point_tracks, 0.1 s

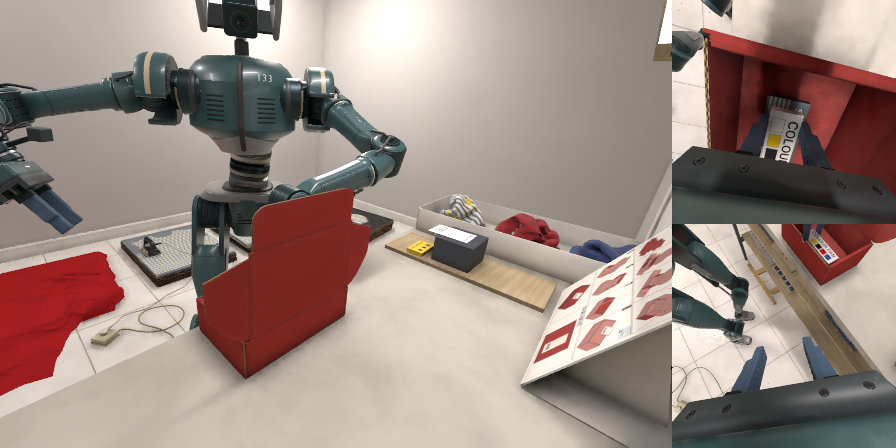R -494 -4 579, 50 75 44, 43 22 -87, 51. L -96 156 650, -6 93 37, 73 29 -62, 41. Base. Camera 1223, 7 -93 -37
0: (4.5, 167.4, 0.527)
1: (72.9, 217.1, 0.610)
2: (60.8, 225.3, 0.548)
10: (289.0, 246.1, 0.606)
11: (298.2, 305.2, 0.631)
12: (279.3, 292.0, 0.669)
base: (0.000, 0.000, 0.000)

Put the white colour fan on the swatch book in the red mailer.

10: (289.1, 245.6, 0.606)
11: (300.7, 306.5, 0.626)
12: (277.2, 290.1, 0.673)
